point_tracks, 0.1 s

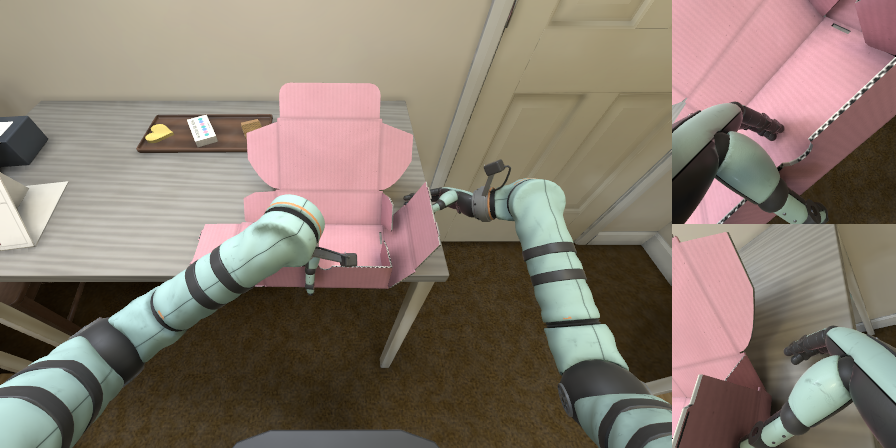R 156 -35 625, -96 27 11, 1 -35 94, 81, tips 13 -11 103, 18 90 104, 4 90 105. L -46 86 575, 0 78 62, 1 62 -78, 81, tips 14 6 102, 17 -88 104, 3 -90 105. Base. Head 0 43. Camera 1333, 0 -61 -79
0: (472.7, 189.0, 0.612)
1: (418.7, 213.7, 0.578)
2: (407.4, 198.8, 0.672)
3: (0.013, -0.011, 0.103)
4: (0.018, 0.090, 0.104)
5: (0.004, 0.090, 0.105)
10: (306.4, 218.2, 0.501)
11: (308.7, 291.1, 0.536)
12: (311.7, 250.6, 0.615)
13: (0.014, 0.006, 0.102)
14: (0.017, -0.088, 0.104)
15: (0.003, -0.090, 0.105)
base: (0.000, 0.000, 0.000)
head: (-0.002, 0.753)

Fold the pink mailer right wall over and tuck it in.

0: (452.5, 179.8, 0.641)
1: (408.6, 206.0, 0.586)
2: (390.7, 195.9, 0.682)
3: (0.014, -0.011, 0.103)
4: (0.018, 0.090, 0.105)
5: (0.004, 0.090, 0.106)
10: (306.7, 219.6, 0.506)
11: (308.8, 292.4, 0.539)
12: (311.9, 252.8, 0.619)
13: (0.013, 0.006, 0.102)
14: (0.018, -0.090, 0.104)
15: (0.004, -0.089, 0.106)
